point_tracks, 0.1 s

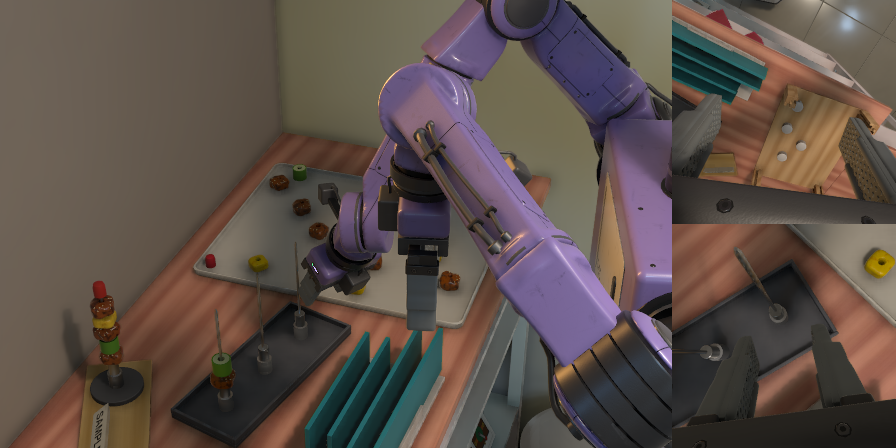R -20 92 1587, -29 45 84, 82 -34 47, 43. L 91 65 1131, 3 83 56, -11 56 -82, 94. Base. Camera 1089, -3 -83 -56
0: (346.0, 250.8, 1.486)
1: (303.2, 294.6, 1.573)
2: (339.0, 278.7, 1.602)
10: (424.8, 187.9, 1.064)
11: (420.0, 320.8, 1.084)
12: (424.9, 254.1, 1.178)
base: (0.000, 0.000, 0.000)

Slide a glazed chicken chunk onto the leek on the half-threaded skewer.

0: (359.1, 232.5, 1.550)
1: (322.4, 271.0, 1.645)
2: (360.3, 260.1, 1.666)
10: (424.7, 187.6, 1.064)
11: (419.9, 320.5, 1.084)
12: (424.8, 253.9, 1.178)
